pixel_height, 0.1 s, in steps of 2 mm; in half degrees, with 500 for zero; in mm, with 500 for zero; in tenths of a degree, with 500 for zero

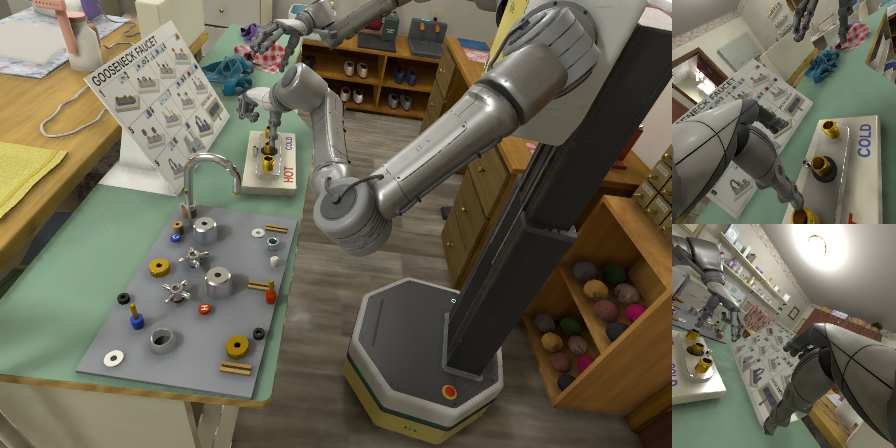R -132 448 1217, -40 79 -47, -52 -62 -59, 104, tips 9 -10 133, 25 112 135, 6 113 135, -11 113 131. L -131 519 936, -19 97 17, 71 26 -65, 103, tips 9 10 133, 25 -111 135, 6 -109 135, -11 -44 71. Base. Camera 1479, 8 66 75, 99 -12 0

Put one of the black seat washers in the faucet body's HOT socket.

R272059516t500500500i500500500m500500500r500500500 L258126481500500500497t500497500i501500500m500504500r500500500 B500500500
